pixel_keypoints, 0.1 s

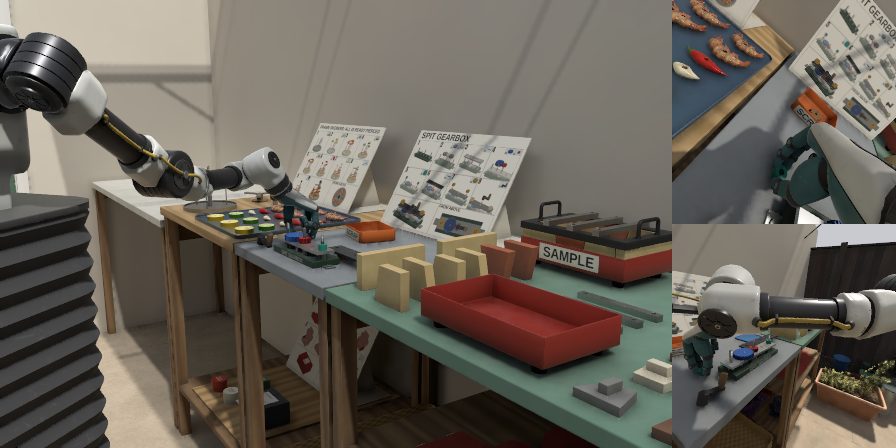R -90 36 1669, 2 98 21, 86 -12 49, 13, tips 15 30 125, 24 57 126, 7 60 125, -10 40 66, -21 39 60. Base. Camera 386, -1 -98 -20

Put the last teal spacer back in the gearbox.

R463447499460517501468516497t502513496i499497498m499496498r500500497l500500498 B500500500
